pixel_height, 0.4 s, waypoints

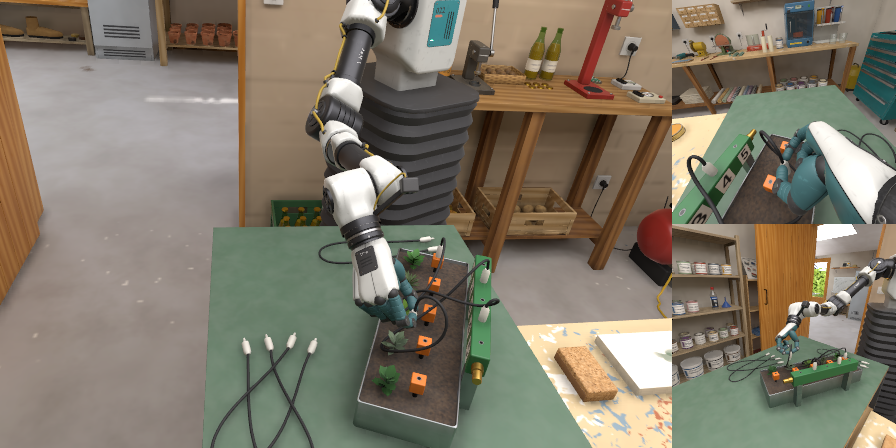R 177 559 615, 65 75 -11, -19 2 -98, 2, tips 19 35 107, 19 59 107, 7 45 63, -10 43 56, -22 42 51. Base. Camera 701, 5 54 84, 100 -9 0

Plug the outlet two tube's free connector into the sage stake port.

R432324127495497481498t501520486i503483488m500500499r500500499l500500500 B500500500
